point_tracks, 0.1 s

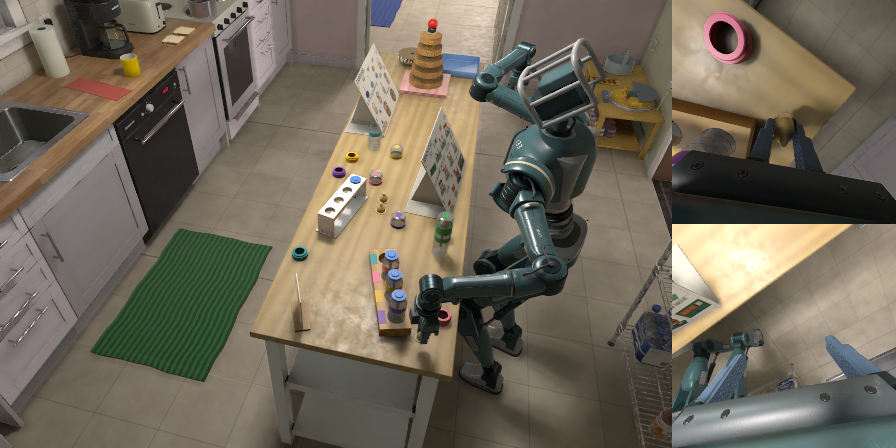R 742 -523 2128, 0 74 67, 56 -56 61, 110. L 252 324 1481, 0 74 67, 9 67 -74, 26. Base. Camera 1297, 0 -74 -67
0: (519.2, 71.1, 2.047)
1: (506.8, 104.5, 2.088)
2: (517.6, 91.8, 2.168)
10: (426.5, 308.6, 1.400)
11: (423.2, 340.9, 1.464)
12: (419.8, 327.8, 1.498)
base: (0.000, 0.000, 0.000)

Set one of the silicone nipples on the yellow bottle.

0: (519.2, 70.9, 2.047)
1: (506.7, 104.4, 2.088)
2: (517.6, 91.7, 2.167)
10: (424.8, 292.0, 1.382)
11: (421.6, 325.3, 1.446)
12: (418.4, 312.8, 1.479)
